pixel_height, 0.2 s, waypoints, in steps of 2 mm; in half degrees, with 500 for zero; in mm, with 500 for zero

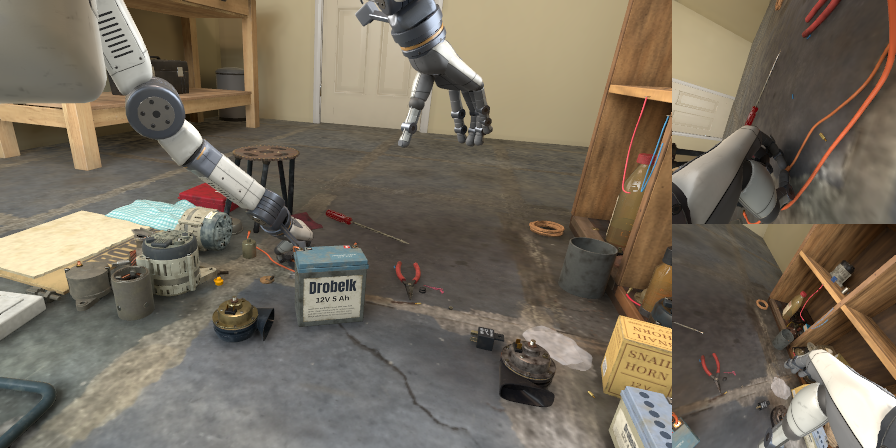R 157 98 616, 0 100 0, 90 0 44, 96, tips 15 -12 123, 21 106 124, 4 106 125, -13 107 122, -28 104 102. L -93 439 864, -26 90 34, -71 6 -70, 0, tips 17 -36 106, 19 -53 107, 6 -44 65, -10 -41 58, -21 -41 53. Camera 441, 1 37 93, 100 -4 0

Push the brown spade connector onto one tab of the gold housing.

R436137171 L289256004t500497499i500503499m500500501r500499501l500499500
